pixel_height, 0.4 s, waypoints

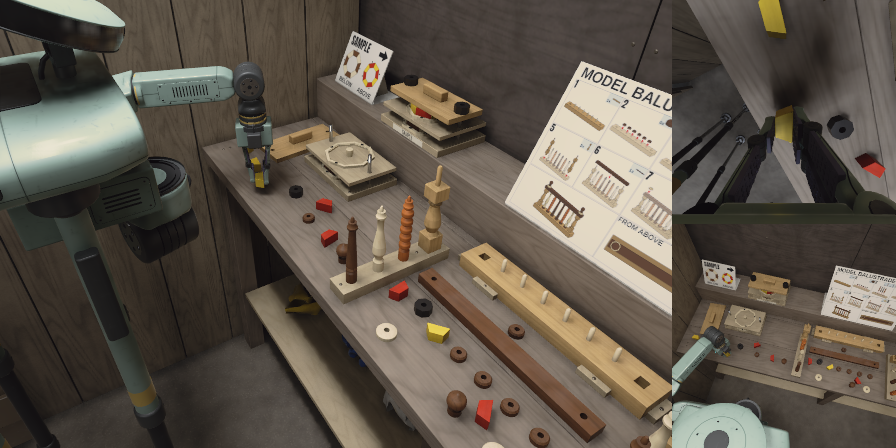R -195 708 1125, 0 100 0, 99 0 12, 20. Base. Camera 763, 0 61 79, 100 0 0

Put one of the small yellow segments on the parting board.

R288159087500558501480 B500500500
